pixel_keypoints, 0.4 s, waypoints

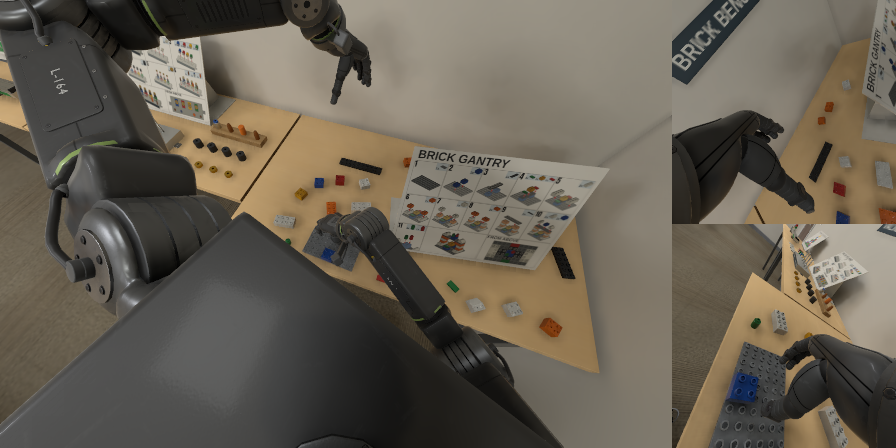R -16 43 632, 0 49 87, -71 -62 35, 54, tips 13 6 105, 20 72 105, 6 73 105, -9 34 55, -18 33 49. L 33 -289 483, 0 48 88, -74 59 -33, 81, tips 13 10 103, 18 -89 104, 3 -90 105, -11 -90 102, -24 -88 86. Base. Camera 1417, 0 -48 -88

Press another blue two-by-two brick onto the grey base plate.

R492490496504537495484509499t500499500i500500500m500500500r500500500l501500501 L519193492498313494531286494t500500500 B513518500
